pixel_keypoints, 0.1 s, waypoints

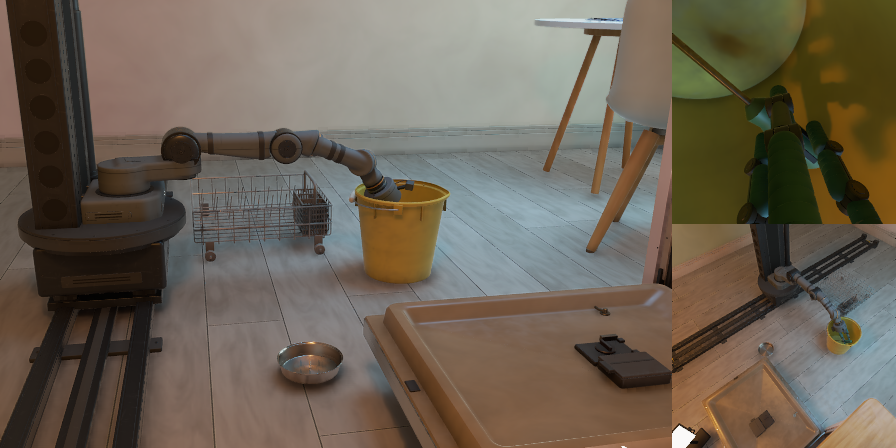R 227 31 2172, 51 72 48, -55 -16 82, 42. Base. Camera 808, 1 -95 -31

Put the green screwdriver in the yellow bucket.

R553474501576518503565514499 B500500500
